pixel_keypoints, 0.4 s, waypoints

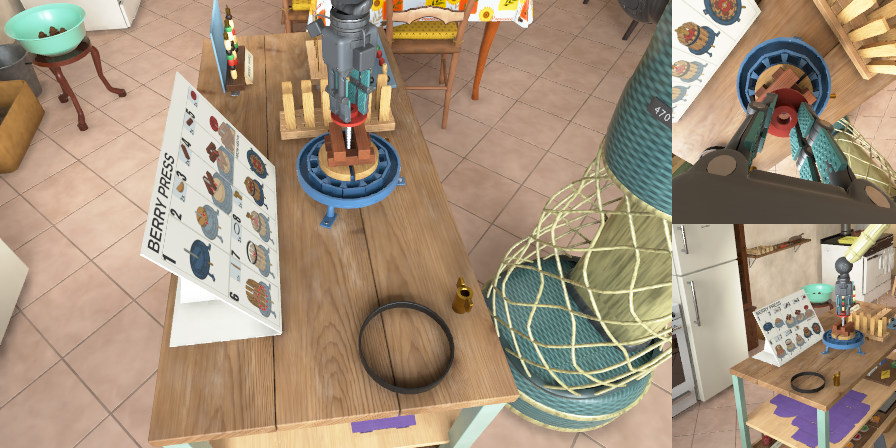R 24 -224 840, 2 64 77, 81 -46 37, 29. Base. Camera 726, -1 -64 -77

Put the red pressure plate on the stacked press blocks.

R513250523503343523520330519 B500500500
